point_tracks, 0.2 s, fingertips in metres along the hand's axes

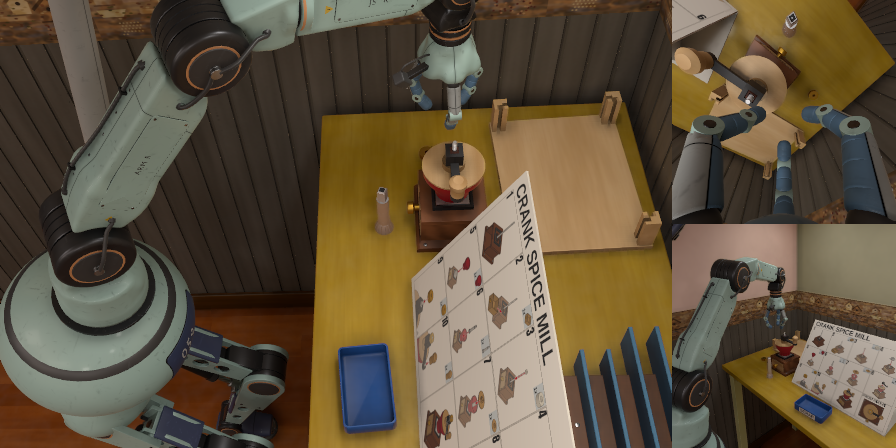R 175 -186 1216, 8 58 81, -11 -80 58, 48, tips 0 -32 146, 27 16 146, -28 16 146. Base. Camera 1925, -8 -58 -81
0: (448.2, 48.1, 1.119)
1: (449.4, 121.3, 1.196)
2: (441.3, 90.9, 1.236)
3 thumb: (0.000, -0.032, 0.146)
4 index: (0.027, 0.016, 0.146)
5 middle: (-0.028, 0.016, 0.146)
base: (0.000, 0.000, 0.000)

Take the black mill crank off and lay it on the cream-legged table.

0: (456.5, 61.3, 1.096)
1: (455.1, 135.6, 1.173)
2: (449.9, 103.8, 1.213)
5 middle: (-0.028, 0.017, 0.146)
